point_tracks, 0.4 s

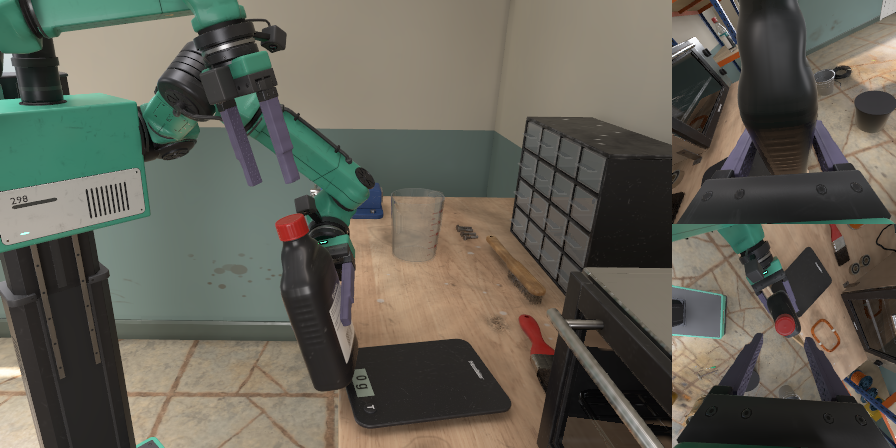R -80 -61 618, 27 91 30, 73 1 -68, 60. L -20 129 680, -4 68 -74, -95 20 24, 57. Camera 491, 1 -93 -36
0: (237.1, 75.3, 0.581)
1: (249.5, 175.0, 0.645)
2: (291.7, 170.9, 0.591)
10: (325.4, 254.4, 0.768)
11: (294.0, 322.8, 0.689)
12: (347.6, 313.8, 0.671)

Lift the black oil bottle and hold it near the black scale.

0: (238.2, 73.9, 0.582)
1: (251.1, 173.5, 0.646)
2: (292.5, 169.6, 0.591)
10: (324.6, 253.8, 0.766)
11: (295.3, 321.3, 0.686)
12: (341.5, 313.6, 0.669)
